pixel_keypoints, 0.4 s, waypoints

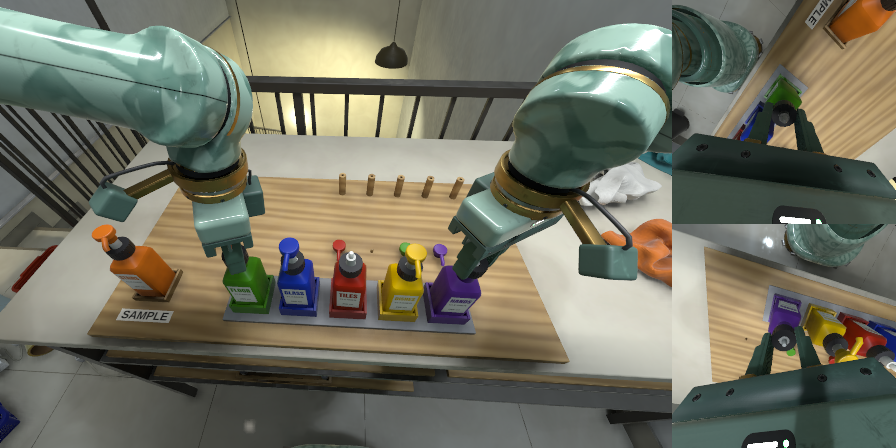R 180 50 350, 0 64 77, -90 33 -27, 31. L -137 39 366, -11 67 73, -38 -71 59, 31. Base. Head 2 50. Camera 463, 0 -64 -77

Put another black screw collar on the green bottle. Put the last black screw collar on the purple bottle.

R684460511653566474619550541 L379439500395524494400560508 B500500500
